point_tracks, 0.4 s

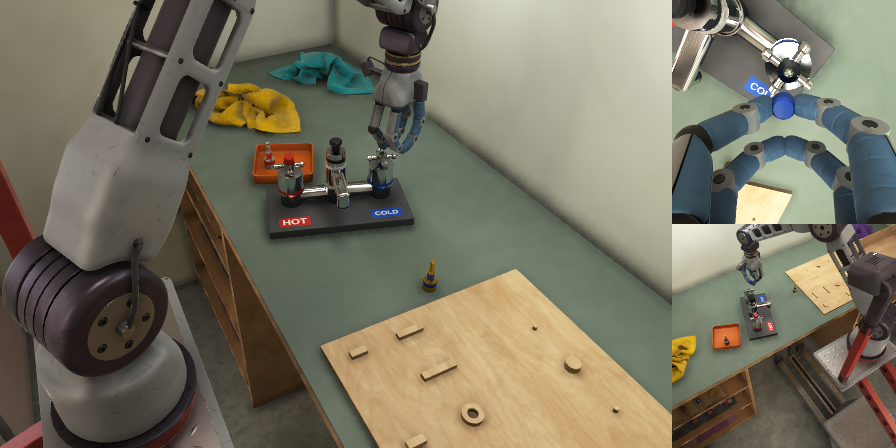R 111 -149 1022, 0 77 63, 70 -45 55, 11, tips 18 -13 145, 18 13 145, -18 5 142, -18 -4 142. Base. Camera 690, -1 -77 -64
0: (399.8, 81.5, 0.946)
1: (389.7, 145.5, 1.014)
2: (400.4, 139.3, 1.031)
3: (0.018, -0.013, 0.145)
4: (0.018, 0.013, 0.145)
5: (-0.018, 0.005, 0.142)
6: (-0.018, -0.004, 0.142)
base: (0.000, 0.000, 0.000)

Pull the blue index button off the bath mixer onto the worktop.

0: (425.8, 129.6, 0.921)
1: (415.5, 190.7, 0.991)
2: (422.3, 186.1, 1.002)
3: (0.018, 0.002, 0.139)
4: (0.018, -0.011, 0.134)
5: (-0.018, -0.009, 0.135)
6: (-0.018, 0.010, 0.135)
